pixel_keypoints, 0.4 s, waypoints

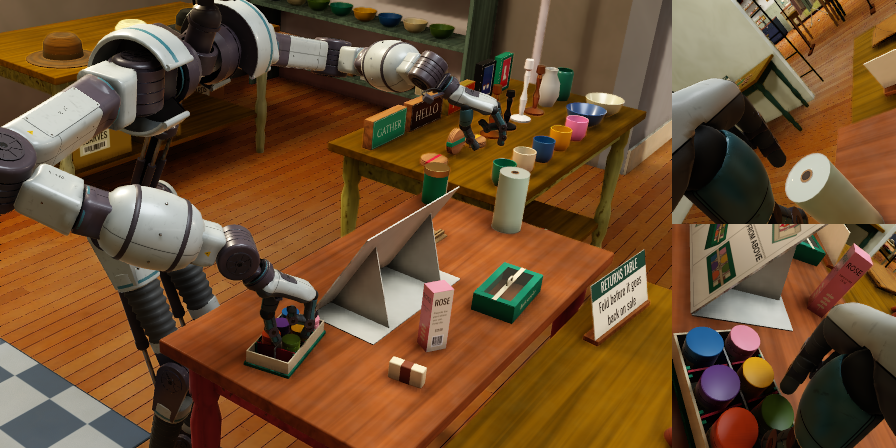R -91 225 1735, -2 89 46, 94 -14 31, 25, tips 21 26 153, 22 88 155, 9 56 80. L 410 -223 2281, 28 84 46, -94 14 31, 29, tips 21 -24 153, 22 -92 155, 9 -54 93. Base. Camera 1039, 6 -89 -44

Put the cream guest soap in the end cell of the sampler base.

R473568483456644488487640485t501487501i499514500m500499511 L641316500639378501659373500t500500500i500500500m500500500 B500500500
